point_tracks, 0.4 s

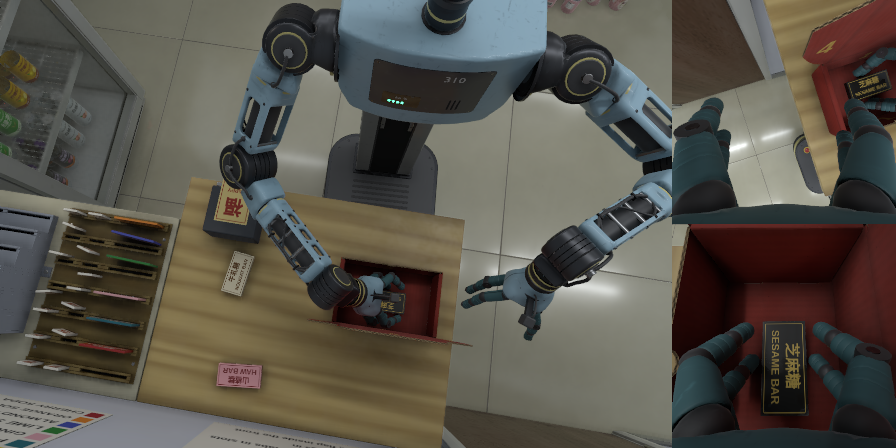R 127 178 1024, 63 26 74, -14 97 -21, 55, tips 19 -36 131, 19 35 131, -19 35 131, -19 -35 131. L 323 173 880, -23 57 79, -89 -45 7, 112, tips 19 66 131, 19 -66 131, -19 -66 131, -19 66 132. Base. Camera 1919, 0 -22 -98
0: (359.7, 293.4, 0.936)
1: (392.3, 284.3, 1.032)
2: (388.4, 317.3, 1.016)
3: (0.019, -0.036, 0.131)
4: (0.019, 0.035, 0.131)
5: (-0.019, 0.035, 0.131)
6: (-0.019, -0.035, 0.131)
10: (534.1, 282.0, 0.786)
11: (468.5, 295.1, 0.885)
12: (529.8, 326.3, 0.876)
13: (0.019, 0.066, 0.131)
14: (0.019, -0.066, 0.131)
15: (-0.019, -0.066, 0.131)
16: (-0.019, 0.066, 0.132)
base: (0.000, 0.000, 0.000)

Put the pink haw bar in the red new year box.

0: (355.0, 286.2, 0.876)
1: (391.6, 264.9, 0.978)
2: (384.5, 325.1, 0.951)
3: (0.019, -0.062, 0.131)
4: (0.019, 0.064, 0.131)
5: (-0.019, 0.062, 0.131)
6: (-0.019, -0.062, 0.131)
10: (534.1, 282.0, 0.786)
11: (468.6, 295.2, 0.885)
12: (529.7, 326.2, 0.876)
14: (0.019, -0.065, 0.132)
15: (-0.019, -0.065, 0.132)
